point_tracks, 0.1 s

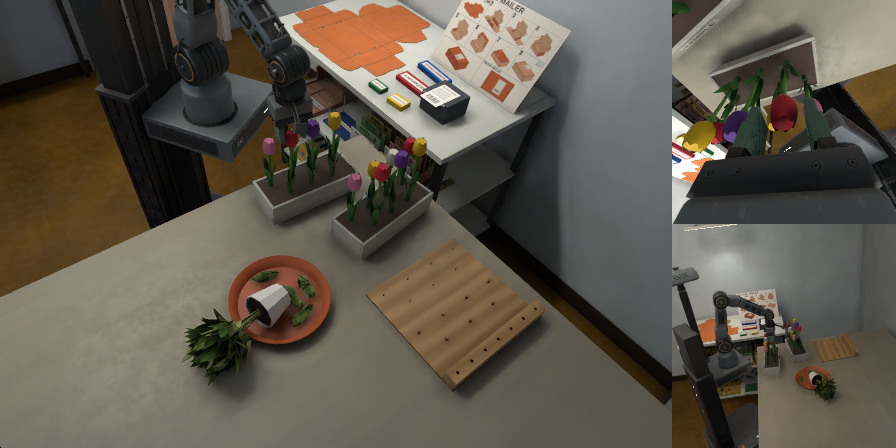R -112 -226 1192, -5 63 77, -90 31 -31, 47. Base. Camera 1058, 5 -64 -77
0: (288.8, 91.0, 1.100)
1: (302.4, 128.6, 1.203)
2: (277.2, 135.3, 1.182)
base: (0.000, 0.000, 0.000)

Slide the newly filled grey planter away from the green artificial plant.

0: (288.9, 97.9, 1.114)
1: (302.3, 134.4, 1.217)
2: (277.5, 141.1, 1.197)
